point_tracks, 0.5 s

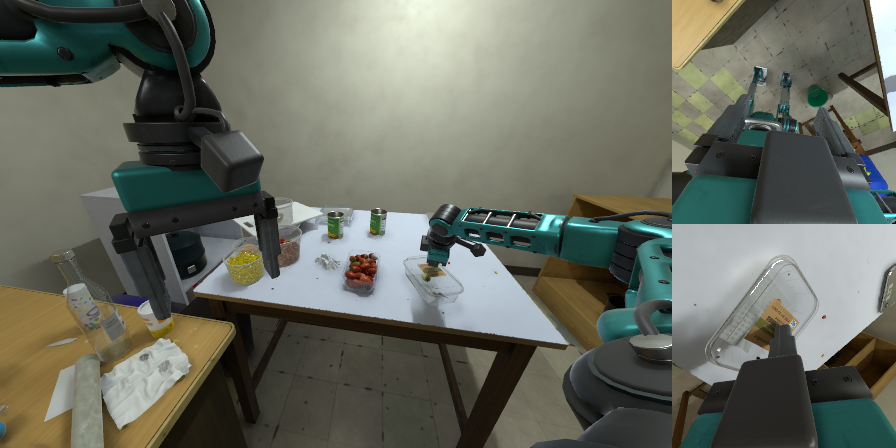R 299 117 687, 19 60 77, 33 -78 53, 0. L -120 59 236, 0 91 41, 82 -23 52, 94. Camera 483, 0 -91 -41
0: (439.2, 240.0, 0.594)
1: (432.3, 264.2, 0.681)
2: (432.9, 258.5, 0.692)
10: (191.1, 162.5, 0.187)
11: (273.5, 261.5, 0.266)
12: (154.1, 301.5, 0.206)

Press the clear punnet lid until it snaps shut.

0: (438.2, 242.4, 0.598)
1: (431.4, 266.0, 0.686)
2: (432.1, 260.3, 0.697)
10: (191.2, 162.6, 0.187)
11: (273.6, 261.5, 0.265)
12: (154.2, 301.6, 0.206)
